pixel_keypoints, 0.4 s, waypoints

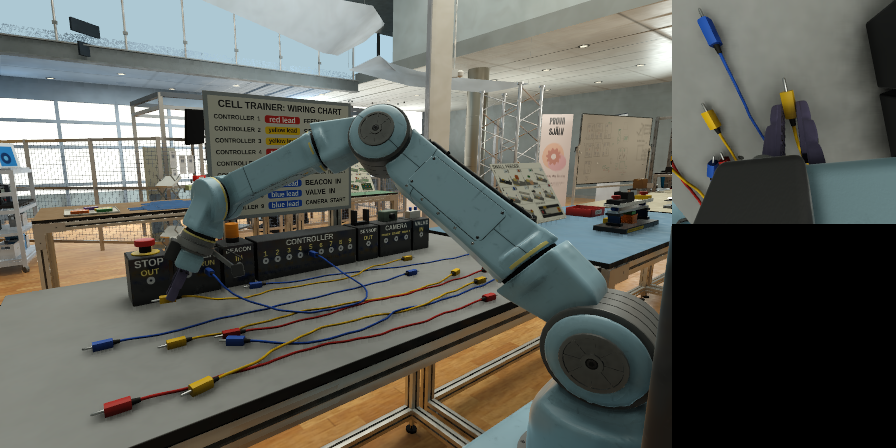R -303 129 706, -41 91 -4, -40 -14 90, 13. Base. Camera 293, -1 -99 -17

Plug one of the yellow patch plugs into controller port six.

R429463543402544584405540569
